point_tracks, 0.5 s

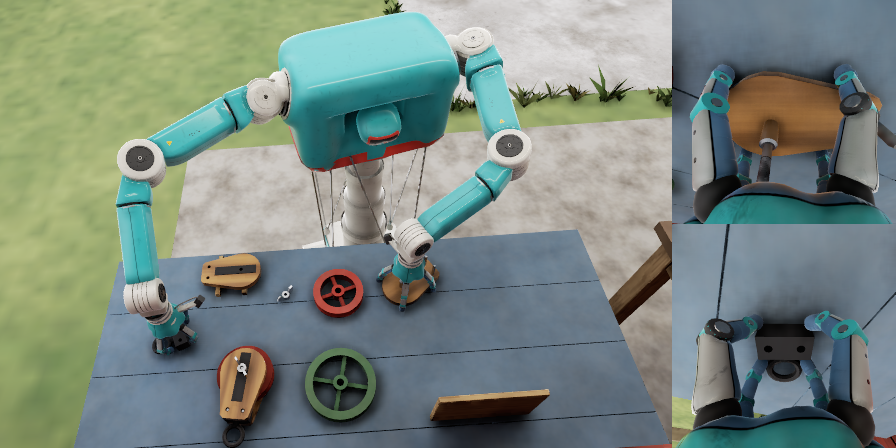R -392 275 1175, 5 58 82, -32 78 -53, 63, tips 0 -38 123, 38 0 123, 0 38 123, -38 0 123. L 184 157 1244, 4 58 81, 21 -80 56, 126, tips 0 71 123, 71 0 124, 0 -70 124, -70 0 124. Base. Camera 1944, -4 -58 -81
0: (160.2, 313.6, 1.077)
1: (185.4, 318.9, 1.197)
2: (168.7, 349.3, 1.153)
3: (0.000, -0.038, 0.123)
4: (0.038, 0.000, 0.123)
5: (0.000, 0.038, 0.123)
6: (-0.038, 0.000, 0.123)
10: (409.0, 258.9, 1.146)
11: (408.6, 259.1, 1.284)
12: (401.3, 307.5, 1.203)
13: (0.000, 0.071, 0.123)
14: (0.071, 0.000, 0.124)
15: (0.000, -0.070, 0.124)
16: (-0.070, 0.000, 0.124)
base: (0.000, 0.000, 0.000)

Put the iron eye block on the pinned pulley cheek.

0: (160.5, 313.6, 1.078)
1: (185.7, 319.3, 1.198)
2: (169.0, 349.6, 1.153)
3: (0.000, -0.039, 0.123)
5: (0.000, 0.039, 0.123)
10: (411.5, 244.5, 1.092)
11: (410.7, 246.4, 1.231)
12: (403.3, 296.1, 1.149)
13: (0.000, 0.073, 0.123)
14: (0.072, 0.000, 0.123)
15: (0.000, -0.072, 0.123)
16: (-0.072, 0.000, 0.123)
